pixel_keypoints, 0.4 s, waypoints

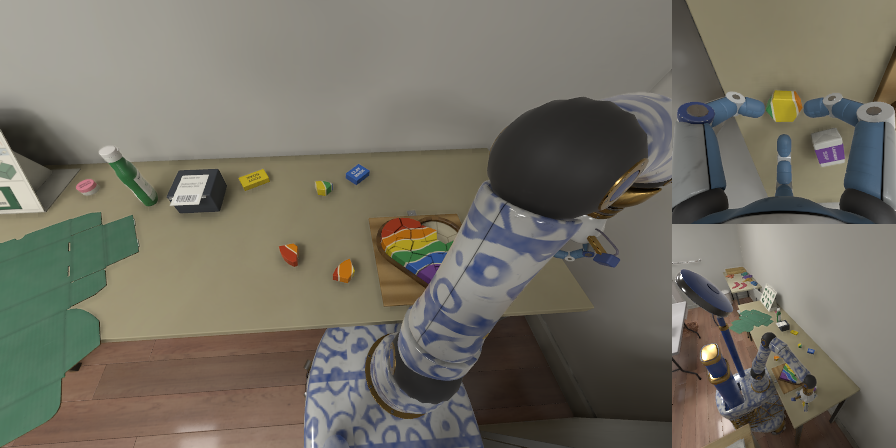R 466 57 568, 0 59 81, -86 -42 31, 48, tips 0 -32 132, 28 16 133, -28 16 133. Base. Camera 535, 0 -59 -81

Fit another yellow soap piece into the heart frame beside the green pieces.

R732497533709551530680533525t500503500i497499500m503498500 B500500500
